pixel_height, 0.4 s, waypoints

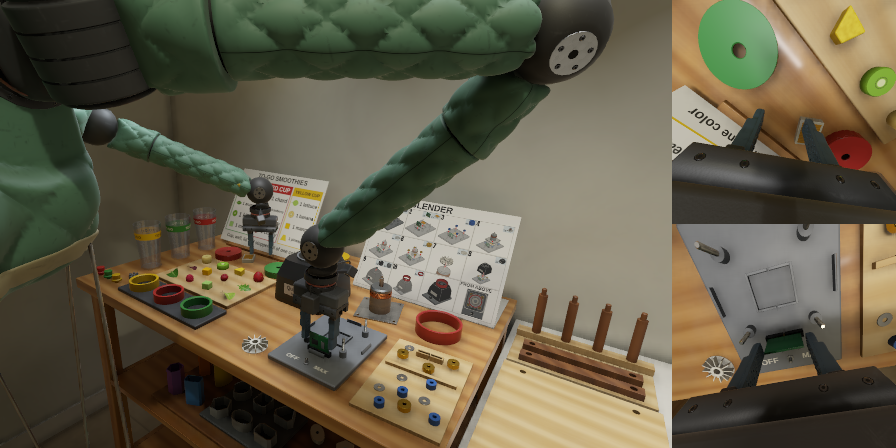R -20 469 729, -1 100 0, 83 1 -56, 59. L -240 473 1250, 0 100 0, -100 0 2, 54. Base. Camera 524, 1 28 96, 100 -3 0

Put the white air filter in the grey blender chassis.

R320322090500500500500 L258247057500472500507 B500500500
